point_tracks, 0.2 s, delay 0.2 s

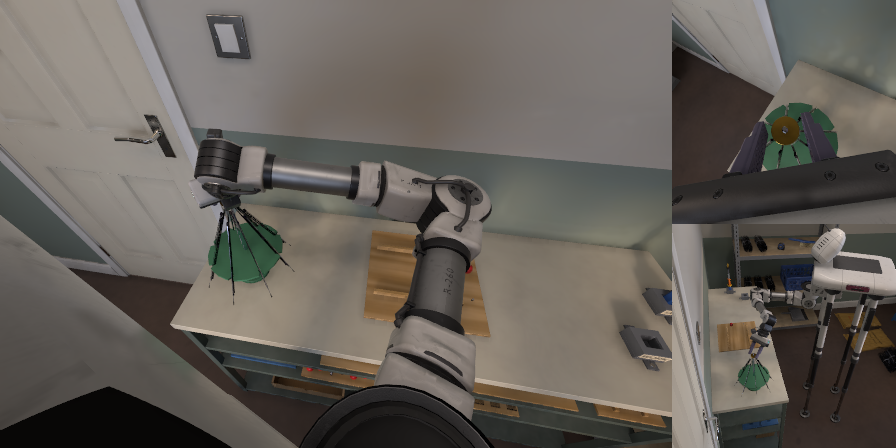R -250 -63 626, -34 12 93, 85 -39 36, 42. Base. Head 30 47. Camera 709, 0 -68 -73
0: (222.4, 181.7, 0.514)
1: (210.5, 200.2, 0.615)
2: (237.6, 190.6, 0.637)
base: (0.000, 0.000, 0.000)
head: (0.525, 0.821)

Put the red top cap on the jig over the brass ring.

0: (222.7, 179.4, 0.499)
1: (211.0, 199.3, 0.600)
2: (238.6, 189.1, 0.622)
